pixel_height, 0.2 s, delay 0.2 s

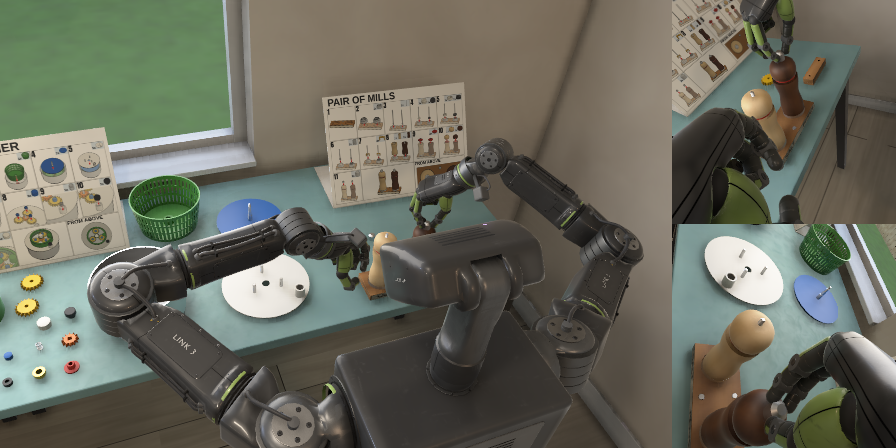R 267 894 1002, 1 100 0, -98 1 20, 9, tips 14 35 124, 24 58 125, 5 58 125, -10 41 57, -22 41 52. L 101 861 789, 35 92 -16, -41 0 -91, 13, tips 18 -27 107, 17 -67 108, 6 -44 74, -10 -40 66, -22 -39 59. Base. Camera 1079, 4 67 74, 100 -6 0

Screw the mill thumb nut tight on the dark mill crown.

R426223179500589500491t503518494i498491497m501492497r500501499l500501499 L359277218500500500499t499500499i500500500m500500500r500500500l500500500 B500500500
